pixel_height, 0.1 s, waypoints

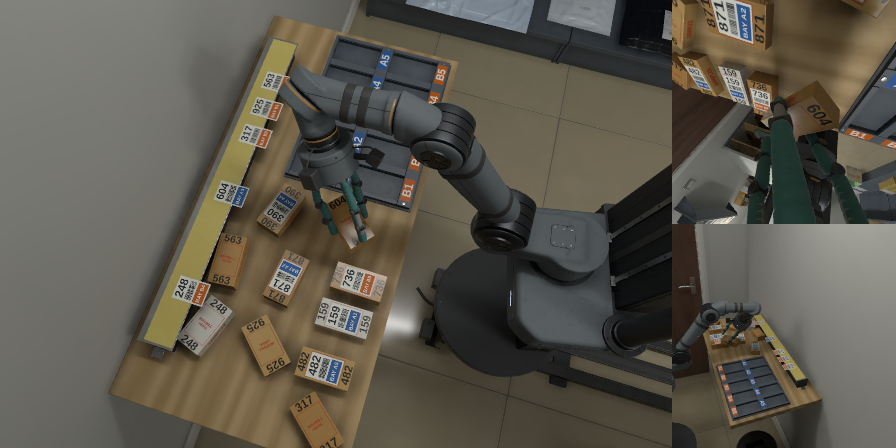R 35 971 349, 28 83 -49, -41 56 72, 67. Camera 1028, 0 94 34, 100 0 0

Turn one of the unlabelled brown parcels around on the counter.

R352225049500468500497
